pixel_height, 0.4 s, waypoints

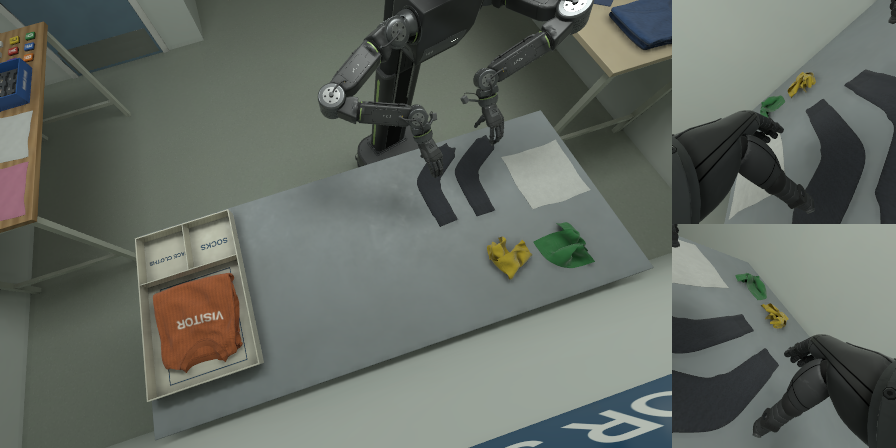R 291 1012 612, 6 99 -8, 56 -10 -82, 81, tips 13 -11 103, 18 89 104, 3 90 105, -10 90 102, -24 88 86. L 506 1011 737, 5 99 -9, -44 11 89, 81, tips 13 10 103, 18 -89 104, 3 -90 105, -11 -90 102, -24 -88 86. Base. Camera 1187, -6 93 35, 100 7 0

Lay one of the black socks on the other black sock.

R428168142t500500500i500499500m500500500r500500500l500500500 L480138141t500500499i500500500m500500500r500500500l500499499 B500500500
